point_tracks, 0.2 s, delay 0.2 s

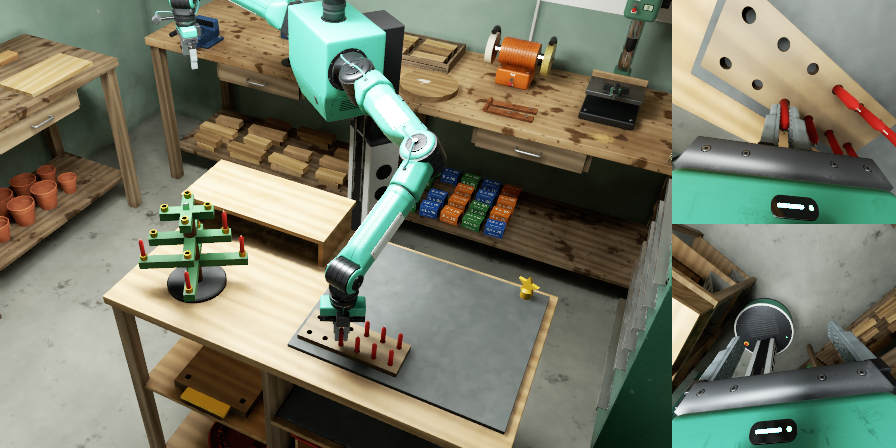R -498 -565 2217, -2 78 62, -41 -58 71, 110. L 13 284 1659, -3 78 62, 100 3 2, 11. Base. Camera 1319, 2 -78 -62
0: (184.6, 23.1, 2.142)
1: (193.8, 65.0, 2.171)
2: (184.2, 49.9, 2.263)
10: (342.0, 300.9, 1.584)
11: (346.3, 334.4, 1.659)
12: (334.1, 334.1, 1.658)
base: (0.000, 0.000, 0.000)

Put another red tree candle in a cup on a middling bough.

0: (184.7, 22.9, 2.142)
1: (193.8, 64.9, 2.171)
2: (184.3, 49.8, 2.263)
10: (340.8, 272.8, 1.533)
11: (343.0, 308.6, 1.608)
12: (334.9, 308.5, 1.607)
